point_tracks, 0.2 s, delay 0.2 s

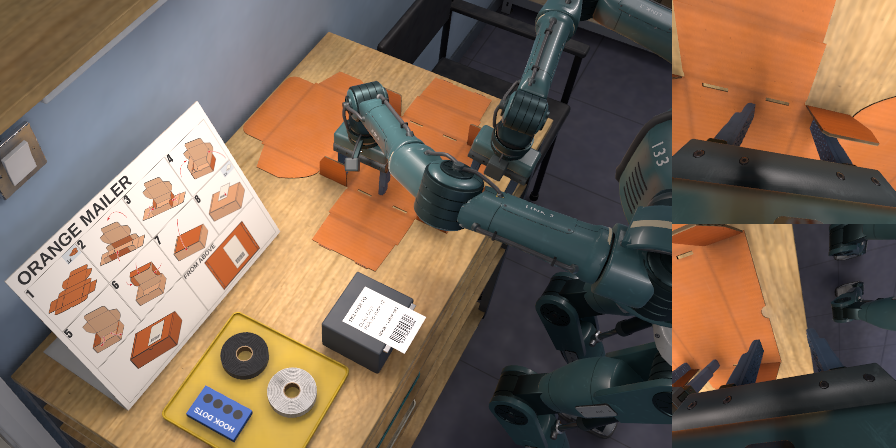R 283 -70 1373, -10 52 85, 86 48 -19, 60. L 54 -88 1455, 0 60 80, -86 -41 30, 76. Base. Camera 1143, 0 -59 -81
0: (507.3, 145.4, 1.272)
1: (468.6, 174.9, 1.381)
2: (507.2, 195.2, 1.366)
10: (364.4, 135.7, 1.358)
11: (341.3, 168.6, 1.469)
12: (384.1, 187.7, 1.440)
base: (0.000, 0.000, 0.000)

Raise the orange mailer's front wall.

0: (499.3, 185.5, 1.254)
1: (457.3, 209.3, 1.362)
2: (495.4, 231.9, 1.351)
10: (363.7, 140.7, 1.370)
11: (340.3, 172.7, 1.481)
12: (382.7, 192.0, 1.452)
